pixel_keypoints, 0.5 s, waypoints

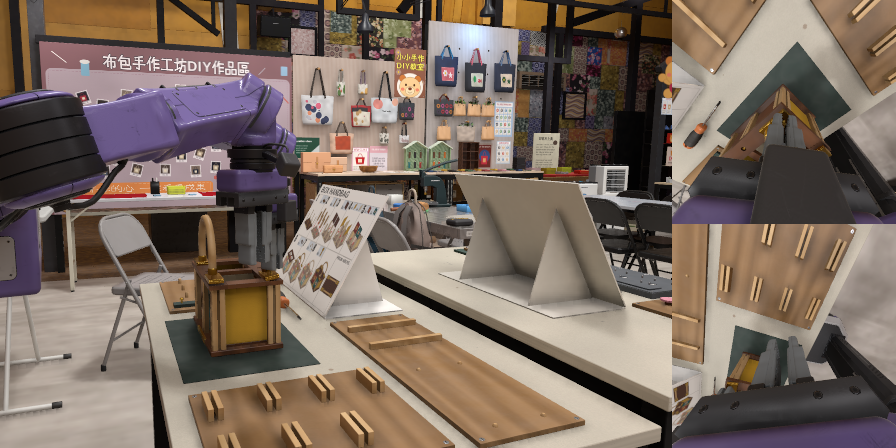R -118 44 806, 0 99 13, -63 10 -77, 15. L -116 69 1010, 0 99 13, -55 11 -83, 8. Base. Camera 363, 0 -99 -14

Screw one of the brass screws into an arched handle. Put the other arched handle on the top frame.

R416420500 L435460500432559503439557497 B500500500
